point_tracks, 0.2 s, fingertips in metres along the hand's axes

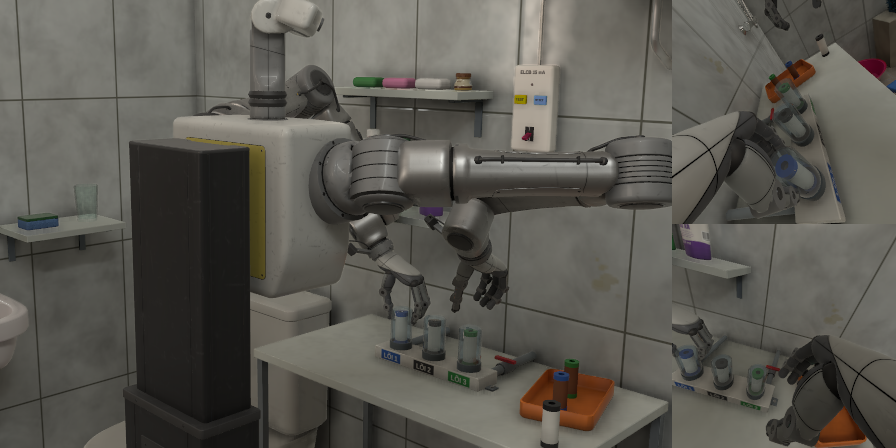R 264 153 1657, -22 85 48, 78 -14 60, 57, tips 13 14 134, 25 87 135, 6 87 135, -11 88 131. L 155 213 1936, -1 98 19, -90 -9 43, 40, tips 14 -23 134, 23 -81 136, 5 -76 135, -11 -72 131. Base. Camera 1458, 1 -98 -19
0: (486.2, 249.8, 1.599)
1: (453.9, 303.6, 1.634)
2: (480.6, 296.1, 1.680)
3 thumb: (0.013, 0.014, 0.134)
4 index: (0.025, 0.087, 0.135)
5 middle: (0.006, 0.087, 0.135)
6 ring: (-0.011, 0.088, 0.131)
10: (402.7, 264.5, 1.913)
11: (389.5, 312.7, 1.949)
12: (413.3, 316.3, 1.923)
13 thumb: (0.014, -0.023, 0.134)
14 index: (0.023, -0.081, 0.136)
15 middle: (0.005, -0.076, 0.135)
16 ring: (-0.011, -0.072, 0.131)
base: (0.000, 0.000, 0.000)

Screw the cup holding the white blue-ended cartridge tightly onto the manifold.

0: (486.0, 249.6, 1.598)
1: (453.7, 303.4, 1.633)
2: (480.4, 295.9, 1.680)
3 thumb: (0.013, 0.015, 0.134)
10: (402.4, 264.8, 1.908)
11: (392.6, 313.4, 1.941)
12: (409.6, 316.5, 1.920)
13 thumb: (0.018, -0.066, 0.116)
14 index: (0.022, -0.051, 0.126)
15 middle: (0.006, -0.065, 0.130)
16 ring: (-0.011, -0.069, 0.130)
